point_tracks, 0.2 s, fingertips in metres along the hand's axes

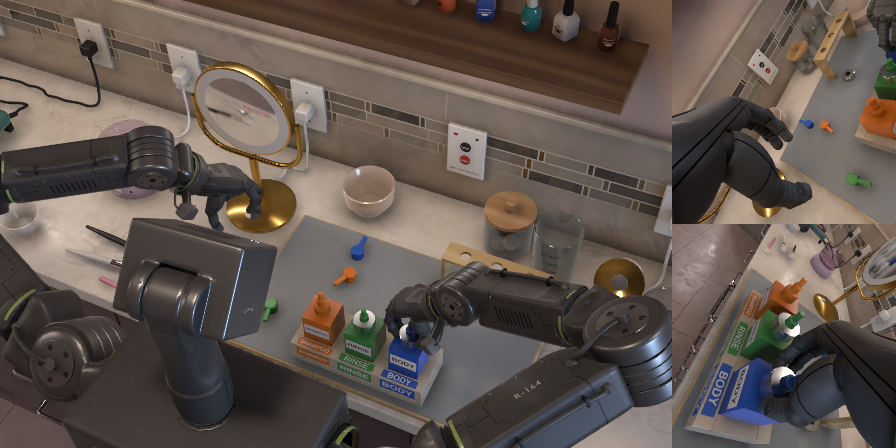R 113 172 1448, 7 66 75, -74 -47 48, 27, tips 13 20 104, 20 59 105, 5 61 105, -8 34 52, -17 33 47. L -153 -9 1441, 6 66 75, -84 44 -32, 44, tips 13 -11 105, 20 -67 106, 5 -67 105, -8 -34 56, -18 -33 49. Base. Camera 2192, -6 -66 -75
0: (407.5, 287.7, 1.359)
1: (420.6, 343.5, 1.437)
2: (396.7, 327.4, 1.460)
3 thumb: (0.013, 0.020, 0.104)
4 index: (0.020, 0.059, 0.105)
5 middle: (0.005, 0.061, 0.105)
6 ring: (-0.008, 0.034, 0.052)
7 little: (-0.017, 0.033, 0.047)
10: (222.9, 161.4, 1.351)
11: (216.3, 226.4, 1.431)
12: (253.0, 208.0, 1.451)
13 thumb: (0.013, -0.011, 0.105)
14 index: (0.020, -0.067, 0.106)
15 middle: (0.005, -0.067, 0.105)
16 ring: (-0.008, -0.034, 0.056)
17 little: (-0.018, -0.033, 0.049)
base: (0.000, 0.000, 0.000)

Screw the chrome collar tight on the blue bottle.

0: (406.4, 288.3, 1.359)
1: (412.1, 344.2, 1.438)
2: (402.2, 328.8, 1.458)
3 thumb: (0.014, 0.037, 0.099)
4 index: (0.018, 0.049, 0.103)
5 middle: (0.005, 0.049, 0.102)
6 ring: (-0.008, 0.034, 0.051)
7 little: (-0.017, 0.033, 0.046)
10: (223.1, 161.3, 1.352)
11: (216.3, 226.3, 1.431)
12: (253.2, 207.9, 1.452)
13 thumb: (0.013, -0.010, 0.105)
